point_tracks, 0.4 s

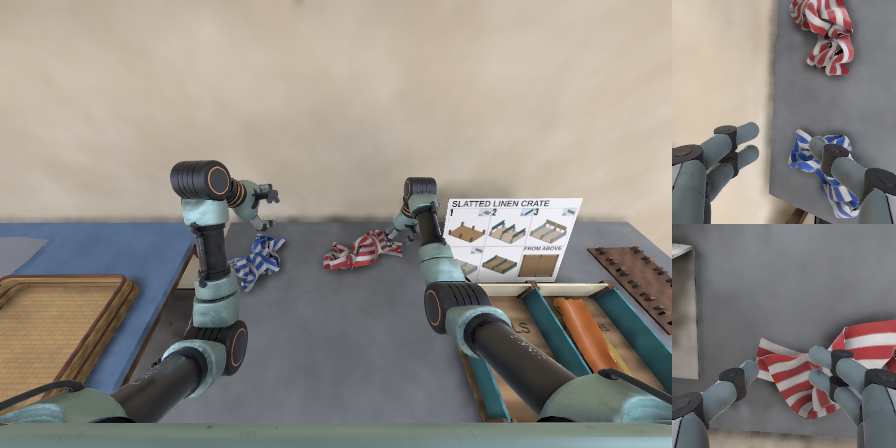R 225 64 793, -3 68 73, -98 12 -15, 44, tips 0 -31 146, 12 30 146, -12 30 147. L -178 -37 617, 24 17 96, 0 98 -17, 44, tips 0 31 146, 12 -30 147, -12 -30 147. Base. Head 0 48. Camera 732, 0 -67 -74
0: (407.5, 217.4, 0.706)
1: (406.9, 239.9, 0.798)
2: (389.9, 242.2, 0.789)
3: (0.000, -0.031, 0.146)
4: (0.012, 0.030, 0.146)
5: (-0.012, 0.030, 0.147)
10: (242.7, 197.6, 0.503)
11: (269.7, 221.2, 0.612)
12: (270.8, 198.4, 0.623)
13: (0.000, 0.031, 0.146)
14: (0.012, -0.030, 0.147)
15: (-0.012, -0.030, 0.147)
base: (0.000, 0.000, 0.000)
head: (-0.001, 0.838)

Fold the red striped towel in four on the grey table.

0: (407.0, 221.0, 0.712)
1: (405.2, 242.0, 0.808)
2: (390.0, 246.9, 0.790)
3: (0.000, -0.031, 0.145)
10: (242.6, 197.6, 0.502)
11: (269.7, 221.2, 0.612)
12: (270.8, 198.4, 0.623)
15: (-0.012, -0.031, 0.147)
